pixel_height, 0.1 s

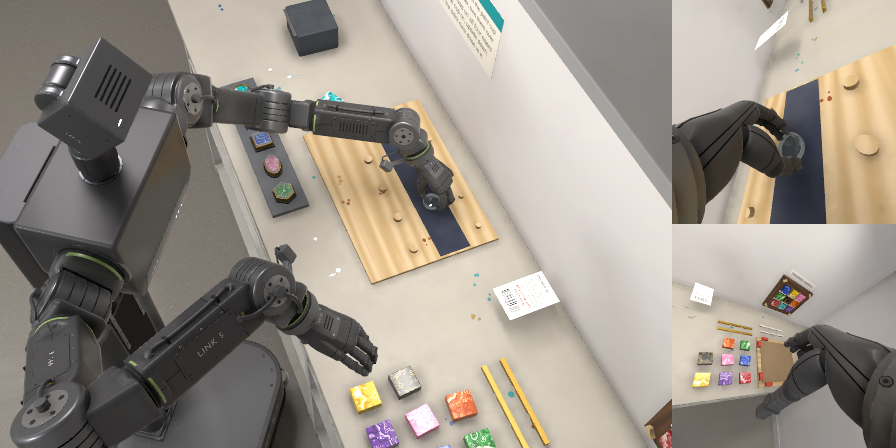R -15 1082 454, 0 100 0, 97 0 -24, 81, tips 13 -10 103, 18 89 104, 3 90 105, -11 90 102, -24 88 86. L 195 1495 984, 0 100 0, -80 0 60, 34, tips 13 -16 105, 20 -62 105, 5 -62 105, -8 -34 51, -18 -33 45. Base. Camera 1531, -1 85 52, 100 2 0

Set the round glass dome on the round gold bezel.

R337345449500500500500 L418184063500493500485t500491498i499505499m500505499r500500498l500500499 B500500500
